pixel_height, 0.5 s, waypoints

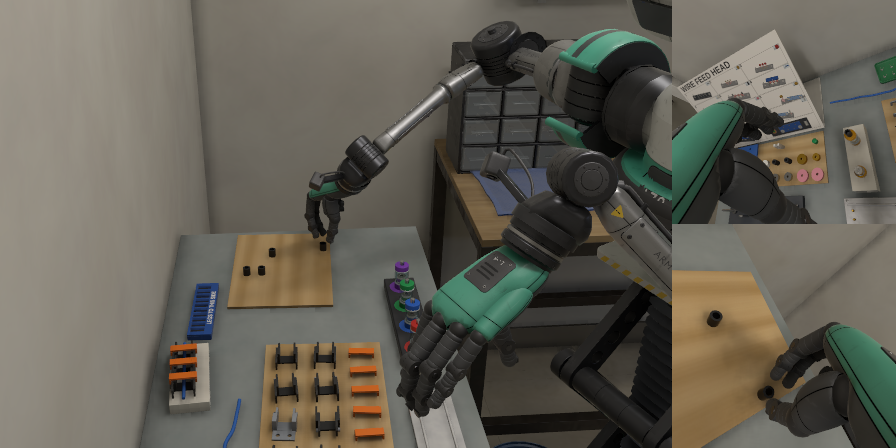R -26 785 1452, -1 100 0, -64 0 77, 17, tips 15 31 125, 24 63 125, 6 63 125, -10 40 66, -21 39 59. L 119 506 649, 0 100 0, 90 0 44, 96, tips 15 12 123, 21 -106 124, 4 -106 125, -13 -107 122, -28 -104 102. Base. Camera 827, 0 47 89, 100 0 0

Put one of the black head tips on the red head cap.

R323241023500500500499t500500500r500500500l500500499 L459371321 B500500500
